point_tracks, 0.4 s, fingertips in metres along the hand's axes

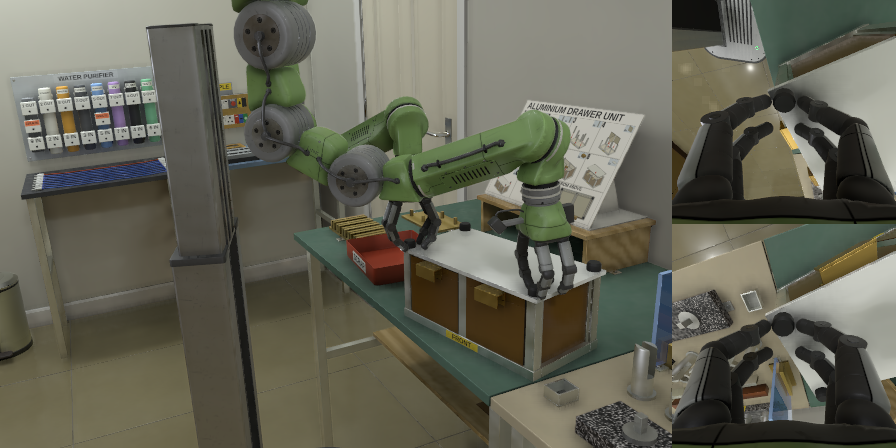R 356 102 1065, 15 94 31, -16 -29 94, 27, tips 18 -22 146, 18 22 146, -18 21 146, -18 -22 146. L 159 38 1306, 7 97 22, 99 -10 13, 28, tips 19 22 146, 18 -22 146, -18 -21 146, -18 21 146. Base. Camera 621, -6 -95 -30
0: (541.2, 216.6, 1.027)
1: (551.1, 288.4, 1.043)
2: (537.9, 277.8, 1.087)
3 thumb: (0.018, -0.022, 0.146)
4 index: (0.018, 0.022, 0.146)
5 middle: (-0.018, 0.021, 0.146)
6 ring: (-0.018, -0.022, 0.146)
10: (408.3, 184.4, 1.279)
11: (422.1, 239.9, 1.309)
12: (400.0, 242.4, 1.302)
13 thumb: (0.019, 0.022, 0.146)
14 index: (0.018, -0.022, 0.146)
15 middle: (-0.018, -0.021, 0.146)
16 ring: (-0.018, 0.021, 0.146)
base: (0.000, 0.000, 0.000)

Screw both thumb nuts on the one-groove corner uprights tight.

0: (540.3, 216.5, 1.027)
1: (552.4, 287.8, 1.044)
2: (535.7, 277.3, 1.089)
3 thumb: (0.018, -0.022, 0.147)
4 index: (0.018, 0.023, 0.147)
5 middle: (-0.018, 0.022, 0.146)
10: (408.3, 184.2, 1.280)
11: (422.9, 239.3, 1.311)
12: (400.9, 242.7, 1.299)
14 index: (0.018, -0.024, 0.146)
15 middle: (-0.018, -0.023, 0.146)
16 ring: (-0.018, 0.022, 0.146)
